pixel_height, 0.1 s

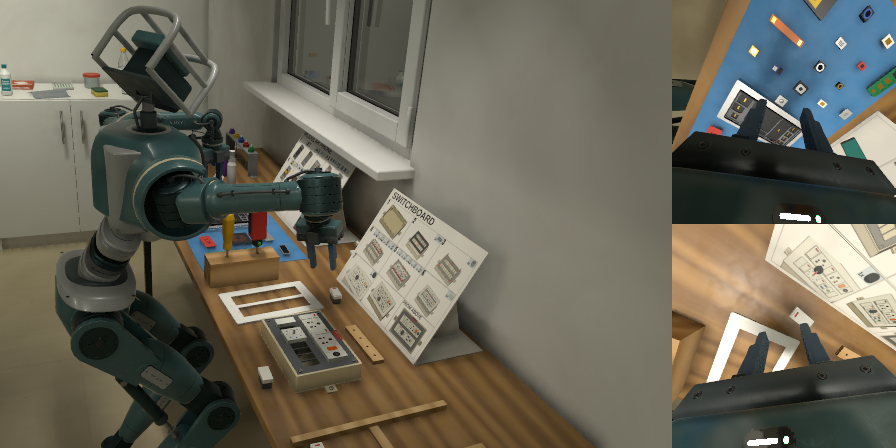R 28 719 1450, 18 98 3, 92 -15 -37, 45. L -353 697 1955, 0 100 0, 65 0 76, 48. Base. Camera 814, 3 38 92, 100 -9 0

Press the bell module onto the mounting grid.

R326257091507527494497 L211181117500500500500 B500500500
